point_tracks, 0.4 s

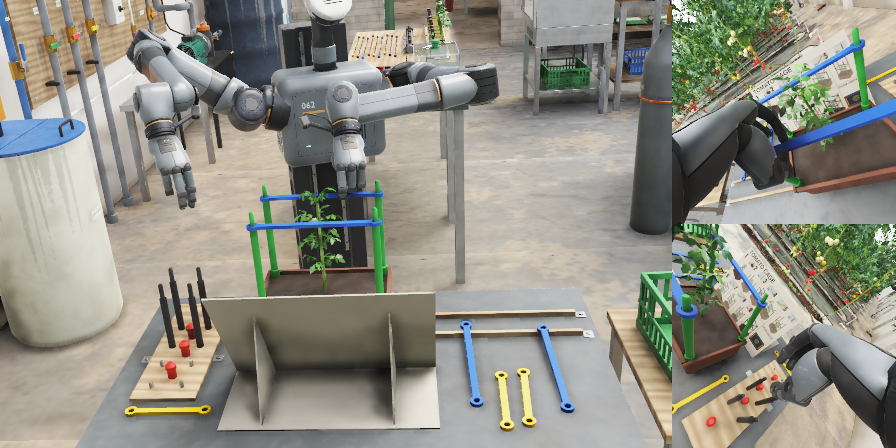R -324 -56 1587, 8 90 42, 37 37 -85, 29, tips 17 24 123, 26 70 125, 6 70 124, -13 40 67. L 21 -58 1620, 4 94 34, -14 -33 93, 2, tips 17 -32 107, 25 -57 109, 6 -45 63, -14 -43 57. Base. Camera 910, -8 -91 -40
0: (174.0, 144.0, 1.536)
1: (181.6, 193.2, 1.608)
2: (186.1, 200.9, 1.566)
3: (0.017, 0.024, 0.123)
4: (0.026, 0.070, 0.125)
5: (0.006, 0.070, 0.124)
6: (-0.013, 0.040, 0.067)
10: (342.3, 143.2, 1.579)
11: (343.8, 195.2, 1.630)
12: (345.3, 198.2, 1.610)
13: (0.017, -0.032, 0.107)
14: (0.025, -0.057, 0.109)
15: (0.006, -0.045, 0.063)
16: (-0.014, -0.043, 0.057)
base: (0.000, 0.000, 0.000)

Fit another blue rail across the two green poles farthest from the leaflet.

0: (174.0, 143.9, 1.536)
1: (181.5, 193.0, 1.608)
2: (186.1, 200.9, 1.566)
3: (0.017, 0.023, 0.123)
4: (0.025, 0.070, 0.125)
6: (-0.013, 0.040, 0.066)
10: (342.6, 145.2, 1.581)
11: (344.0, 197.2, 1.631)
12: (345.5, 200.0, 1.612)
16: (-0.013, -0.043, 0.056)
